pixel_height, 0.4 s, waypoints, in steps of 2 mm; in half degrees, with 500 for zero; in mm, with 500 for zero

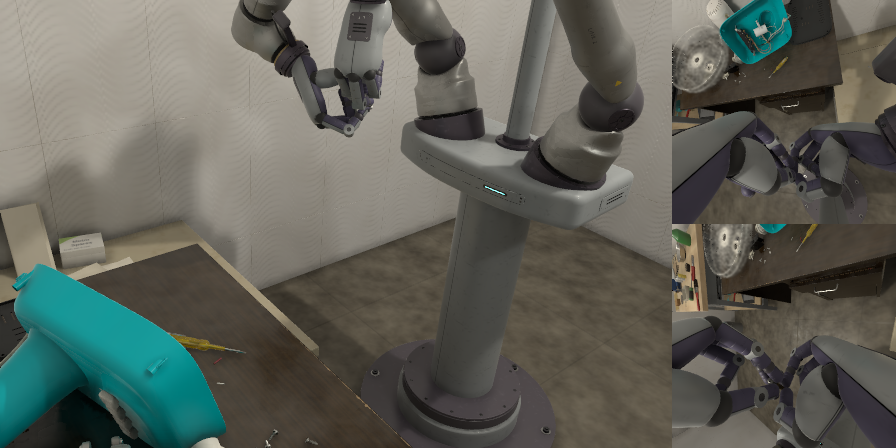R 83 340 999, 99 4 -12, -10 85 -51, 0, tips 18 42 113, 24 57 115, 5 32 81, -11 28 72. L 60 313 982, 25 82 52, 25 -57 78, 1, tips 17 -43 137, 23 -60 138, 6 -61 138, -11 -29 83. Camera 1340, 3 49 87, 100 -5 0

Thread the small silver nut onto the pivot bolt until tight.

R375106500t500503497i500498499m500500500r500500500 L362092514508526516499t500492498i500506498m500504498r500502492
